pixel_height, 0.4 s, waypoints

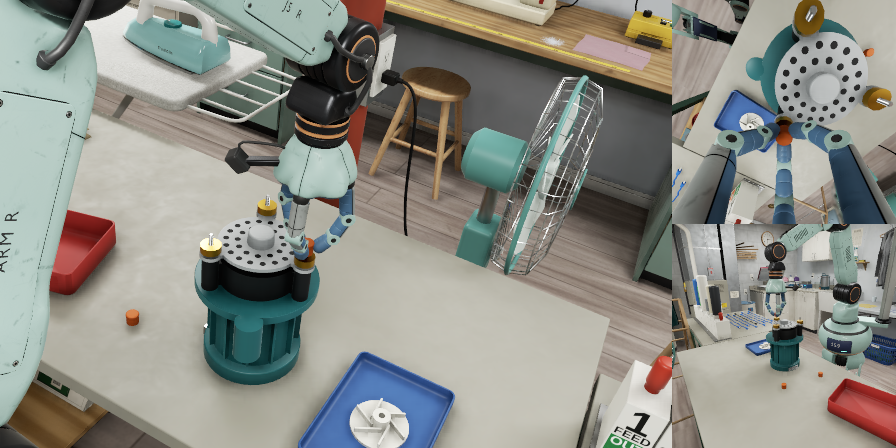R 30 501 660, 0 100 1, 36 -1 93, 13, tips 0 -14 147, 13 7 146, -13 7 146. Base. Camera 733, 8 58 81, 99 -13 0

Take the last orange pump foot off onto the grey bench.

R307229250500500500488t500514493i486491492m516491491 B500500500
